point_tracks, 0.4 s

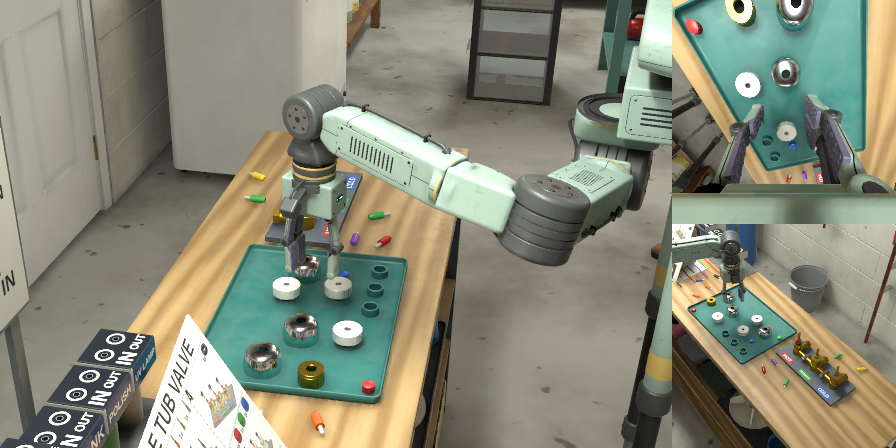R -34 58 1464, -1 88 48, -89 -23 40, 52. Camera 869, 1 -88 -47
0: (313.2, 191.0, 1.406)
1: (333.6, 266.7, 1.449)
2: (292.8, 255.1, 1.478)

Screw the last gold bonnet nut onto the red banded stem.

0: (312.7, 232.9, 1.337)
1: (336.6, 307.5, 1.388)
2: (288.8, 302.0, 1.400)
